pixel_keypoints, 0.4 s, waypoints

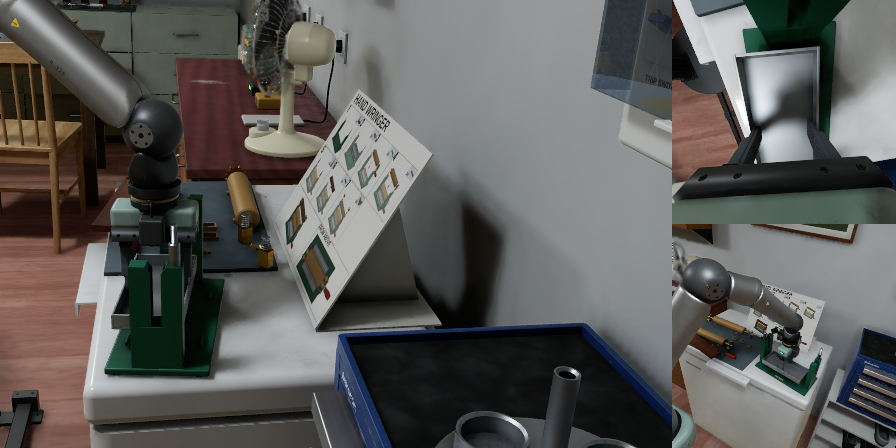R -248 85 1138, -5 93 36, 100 2 8, 64. Base. Camera 563, 6 -93 -36

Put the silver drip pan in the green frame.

R334501511303618511366620511 B500500500
